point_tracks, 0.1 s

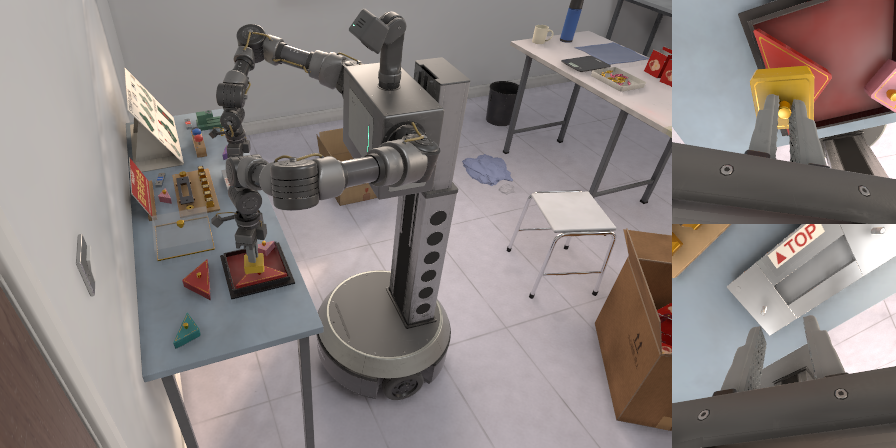R -347 -199 1825, 0 77 63, 5 -63 77, 36. L -237 91 1436, 0 78 63, 16 -62 77, 12. Base. Camera 1096, 0 -78 -63
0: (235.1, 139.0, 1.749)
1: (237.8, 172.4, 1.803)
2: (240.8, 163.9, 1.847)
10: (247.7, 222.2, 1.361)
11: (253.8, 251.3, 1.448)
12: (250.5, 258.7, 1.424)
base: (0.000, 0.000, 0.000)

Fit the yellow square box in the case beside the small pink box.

0: (232.3, 131.5, 1.791)
1: (234.2, 164.3, 1.845)
2: (238.8, 156.3, 1.888)
10: (246.0, 210.6, 1.405)
11: (252.2, 240.8, 1.488)
12: (248.3, 244.9, 1.474)
